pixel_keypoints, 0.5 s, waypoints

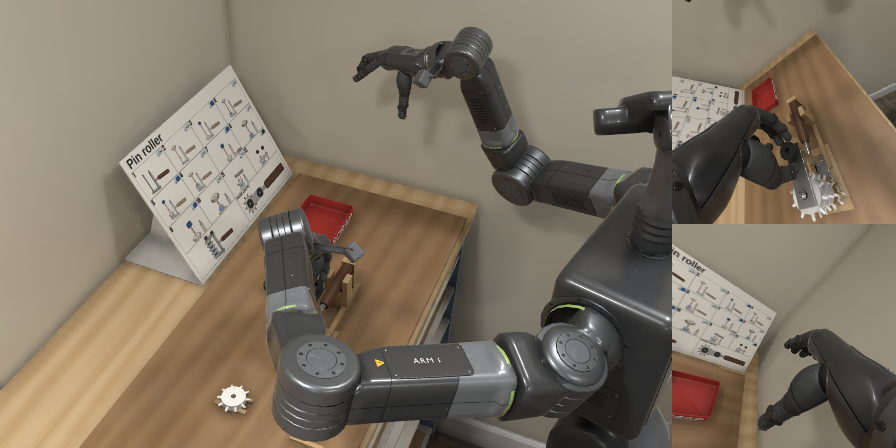R 88 -255 1508, -31 55 78, -72 -67 19, 96, tips 15 -12 123, 21 106 124, 4 106 125, -13 107 122, -28 104 102. L -37 105 1341, -2 77 64, -25 61 -75, 33, tips 15 -23 124, 23 -70 125, 7 -71 126, -10 -40 66, -22 -40 60. Base. Camera 1100, 1 -77 -64

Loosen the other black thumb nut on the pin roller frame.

R566240500t500500500i500500500 L479509501463591511495582491t500500500i500500500m500500500r500500500l500500500 B500500500
